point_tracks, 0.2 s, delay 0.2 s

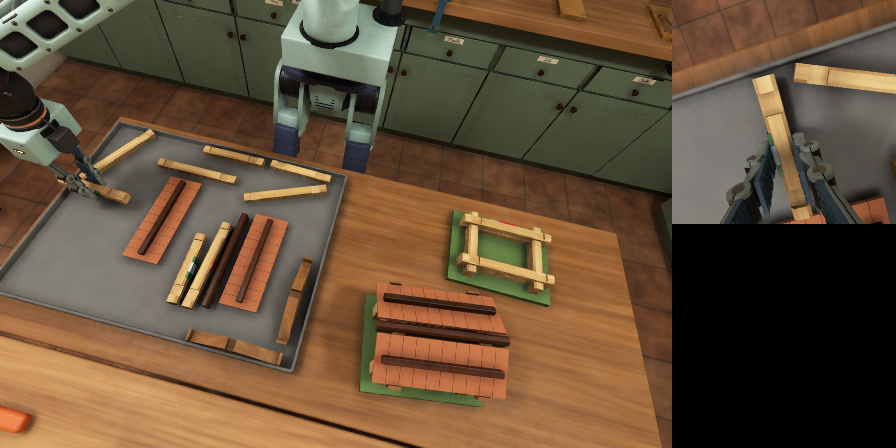R -514 -82 699, -8 50 86, 27 -82 50, 21. Base. Camera 671, 8 -49 -87
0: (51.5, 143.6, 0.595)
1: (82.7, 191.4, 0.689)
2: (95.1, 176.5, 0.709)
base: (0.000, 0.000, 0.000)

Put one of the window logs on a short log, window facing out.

0: (56.8, 113.1, 0.526)
1: (94.8, 166.7, 0.625)
2: (100.3, 158.6, 0.635)
